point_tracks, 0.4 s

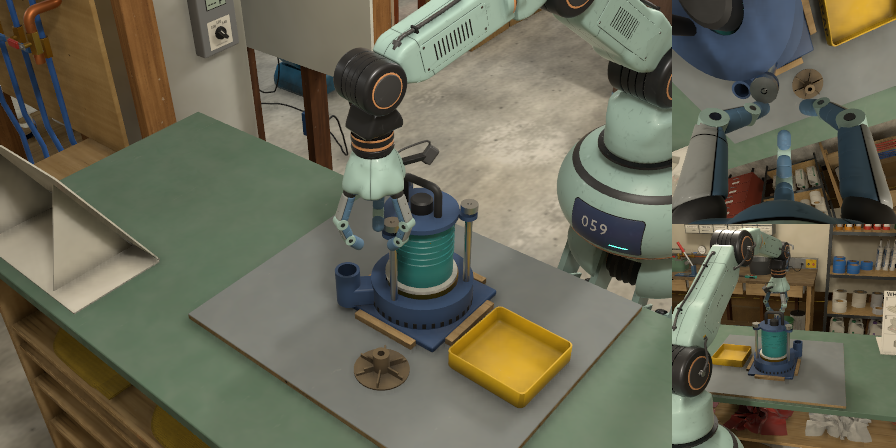R 60 16 1205, 6 81 59, -13 59 -80, 40, tips 0 -27 146, 25 14 147, -25 15 147. Camera 1802, -6 -81 -58
0: (372.6, 165.6, 1.134)
1: (377.3, 222.0, 1.229)
2: (373.5, 246.4, 1.180)
3: (0.000, -0.027, 0.146)
4: (0.025, 0.014, 0.147)
5: (-0.025, 0.015, 0.147)

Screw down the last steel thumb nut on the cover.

0: (394.0, 158.7, 1.144)
1: (396.6, 215.0, 1.239)
2: (393.7, 239.4, 1.190)
3: (0.000, -0.029, 0.147)
4: (0.025, 0.014, 0.146)
